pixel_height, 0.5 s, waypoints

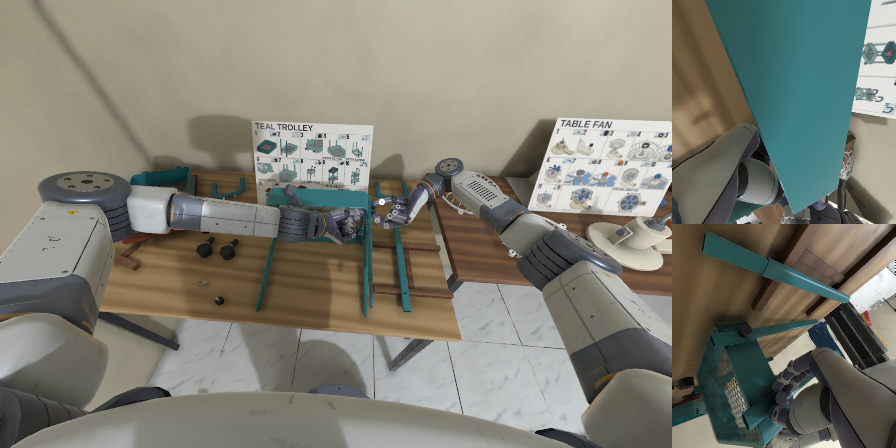R 114 458 447, -100 0 6, -5 65 -76, 17, tips 15 30 125, 25 61 126, 6 63 125, -10 43 56, -22 42 51. L 69 463 435, 92 -3 40, 7 -97 -23, 0, tips 16 -39 124, 16 -53 126, 6 -44 64, -10 -43 57, -22 -41 52. Base. Head 5 49. Camera 619, 0 76 65, 100 0 0

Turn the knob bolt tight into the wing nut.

R375209160597500494510t500495499i499506500m500504500r500497508l501497506 L359214156500500500500t498493498i501508497m500500501r500500501l500500500 B500501500 E500500
